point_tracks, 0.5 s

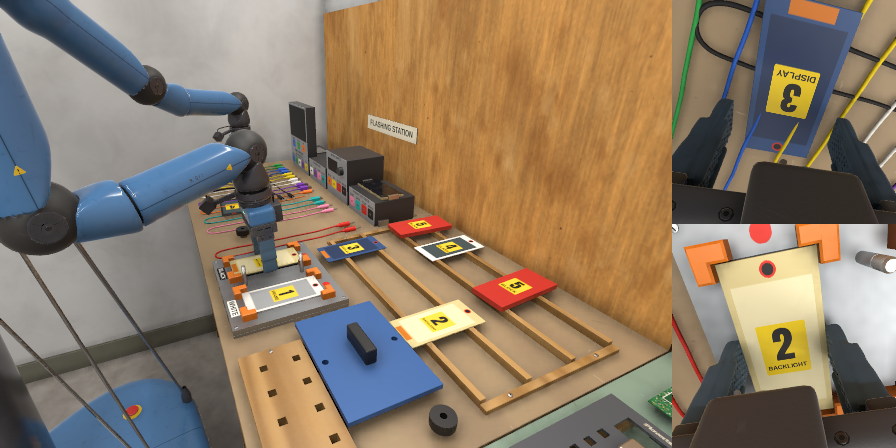R -145 68 787, 7 90 44, 41 37 -83, 65. L -319 -189 1342, 2 91 41, 61 32 -73, 78. Base. Camera 405, -2 -91 -42
0: (254.7, 202.4, 0.735)
1: (259.4, 247.1, 0.823)
2: (269.8, 265.6, 0.752)
10: (240.0, 134.7, 1.293)
11: (250.5, 172.2, 1.306)
12: (238.3, 166.2, 1.378)
base: (0.000, 0.000, 0.000)

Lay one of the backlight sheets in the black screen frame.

0: (254.3, 202.6, 0.735)
1: (258.6, 246.2, 0.828)
2: (270.0, 267.2, 0.747)
